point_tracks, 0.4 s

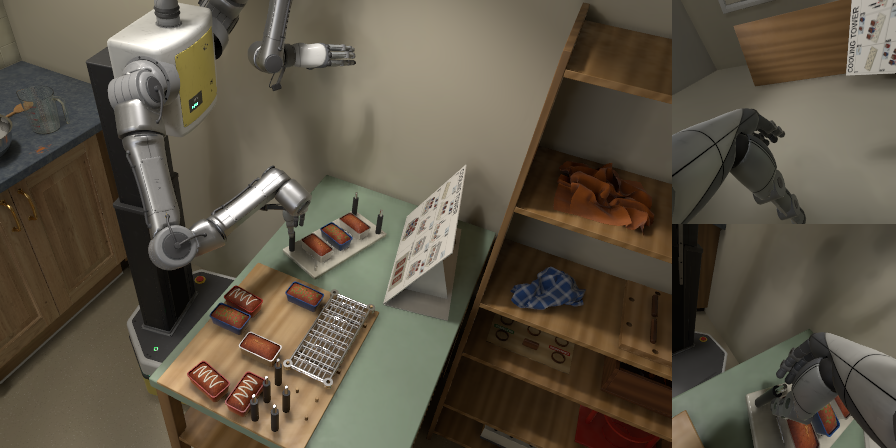R -136 12 1695, -6 75 66, 4 -66 75, 30, tips 15 27 134, 25 73 136, 6 74 135, -12 74 131. L -6 -490 1664, 51 -20 84, -86 -5 51, 104, tips 9 10 133, 25 -112 135, 6 -113 135, -11 -113 131. Camera 1245, 7 -75 -66
0: (291.1, 196.3, 1.616)
1: (289.9, 232.3, 1.676)
2: (291.5, 221.6, 1.714)
3: (0.015, 0.027, 0.134)
4: (0.025, 0.073, 0.136)
5: (0.006, 0.074, 0.135)
6: (-0.012, 0.074, 0.131)
10: (311.3, 58.7, 1.563)
11: (315.7, 62.6, 1.695)
12: (350.8, 58.5, 1.632)
13: (0.009, 0.010, 0.133)
14: (0.025, -0.112, 0.135)
15: (0.006, -0.113, 0.135)
16: (-0.011, -0.113, 0.131)

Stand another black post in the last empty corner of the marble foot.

0: (290.6, 189.1, 1.555)
1: (288.1, 226.8, 1.615)
2: (292.0, 215.5, 1.654)
3: (0.015, 0.026, 0.134)
4: (0.025, 0.075, 0.136)
5: (0.006, 0.075, 0.135)
6: (-0.011, 0.074, 0.131)
10: (311.2, 58.6, 1.564)
11: (315.6, 62.6, 1.696)
12: (350.8, 58.5, 1.633)
